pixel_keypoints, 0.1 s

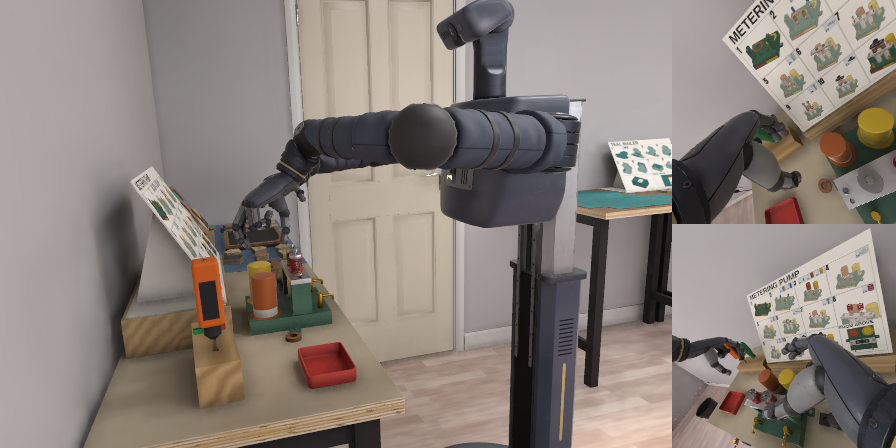R -136 -62 1197, 24 58 -78, -97 10 -23, 85, tips 15 -4 125, 24 97 126, 6 97 125, -10 40 66, -21 39 60. L -142 31 952, 5 98 20, 97 -9 23, 58, tips 15 -10 125, 24 -84 126, 6 -83 126, -10 -41 66, -22 -39 60. Base. Camera 426, -5 -98 -20

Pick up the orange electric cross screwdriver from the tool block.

R439426500464459499426464500t500500500i500500500m500500500r500500500l500500500 L412426449434517449400522451t501486499i499507500m500505499r500500498l500500498 B500500500
